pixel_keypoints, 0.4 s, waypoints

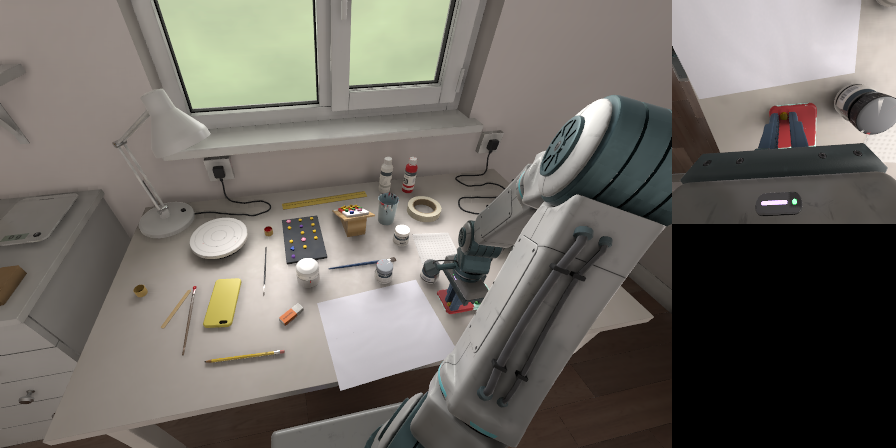R 292 196 750, 0 74 67, -19 -66 73, 14. Base. Head -11 42. Camera 1421, 0 -74 -67

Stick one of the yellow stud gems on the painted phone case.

R629569496618620501612607493 B500500500
